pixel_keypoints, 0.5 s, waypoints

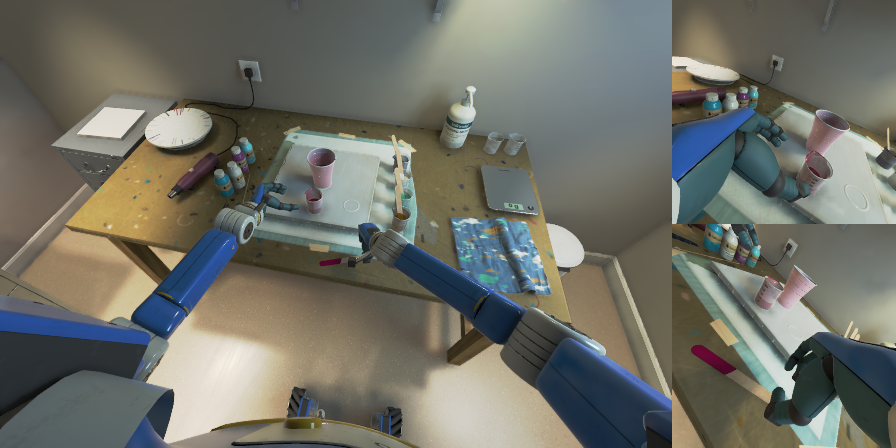R 78 73 876, -9 54 84, -12 -84 52, 18, tips 17 24 106, 17 70 108, 6 43 74. L -140 -76 871, 72 0 69, 52 66 -54, 68, tips 15 -5 125, 21 -88 126, 4 -88 125. Camera 789, 0 -60 -80

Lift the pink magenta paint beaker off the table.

R527506518526549510522529517t500500501i500500500m500500500 L423455525466473526451442526t500500500i500500499m500500500
